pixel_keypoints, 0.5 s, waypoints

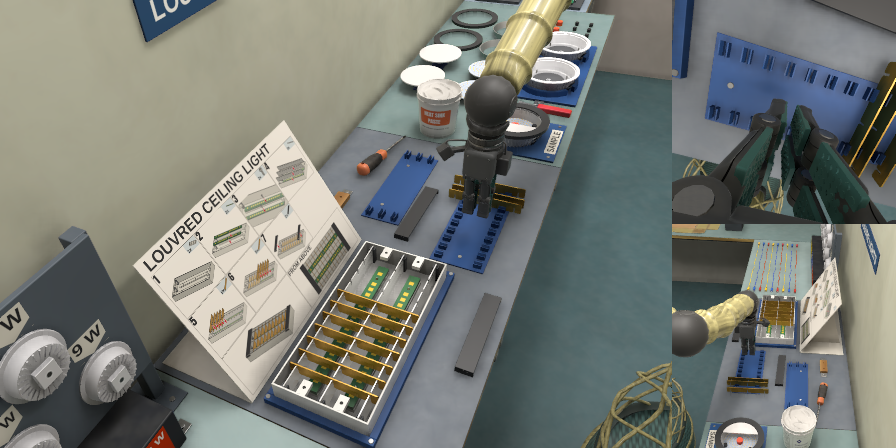R 281 -38 1111, 7 75 66, 45 -61 65, 8. Camera 812, -8 -75 -66

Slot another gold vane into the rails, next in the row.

R672357554662438550667424552
